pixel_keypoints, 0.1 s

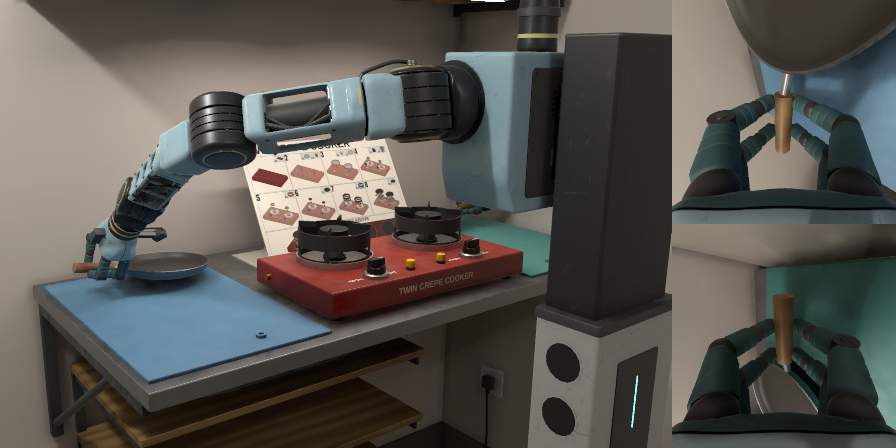R 367 -54 1996, -32 54 78, 48 80 -35, 12, tips 19 -14 129, 19 14 130, -19 15 130, -19 -14 130. L -457 83 1388, -53 56 64, 35 83 -45, 13, tips 18 14 129, 19 -15 130, -19 -15 130, -19 13 130. Base. Camera 464, 1 -97 -23

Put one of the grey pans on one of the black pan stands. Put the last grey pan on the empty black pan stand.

R654402482634441482638450483t500532480i500455462m500456464r500544463 L296474468275541467270527462t500470481i500545462m500544464r500457463 B500500500
